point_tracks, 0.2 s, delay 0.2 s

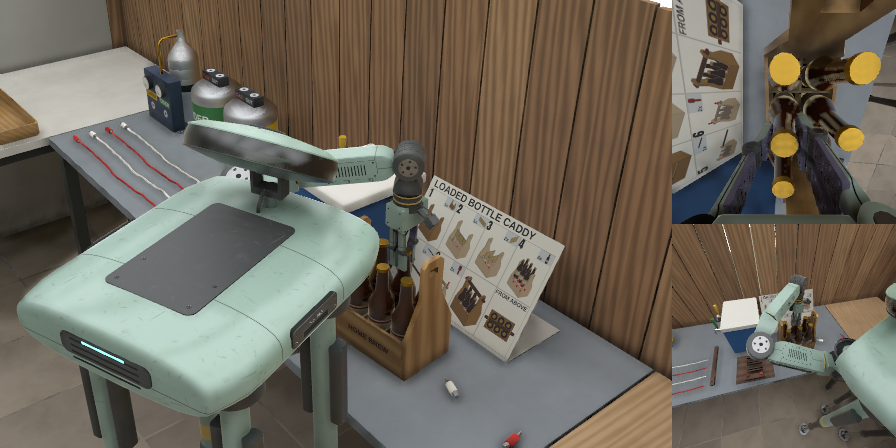R 155 75 1843, 0 85 52, -73 36 -58, 28. Base. Camera 1261, 0 -85 -53
0: (405.9, 210.6, 1.780)
1: (410.7, 252.1, 1.857)
2: (396.4, 260.3, 1.829)
base: (0.000, 0.000, 0.000)

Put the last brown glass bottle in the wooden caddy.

0: (405.8, 214.1, 1.785)
1: (406.5, 257.7, 1.853)
2: (400.5, 261.2, 1.842)
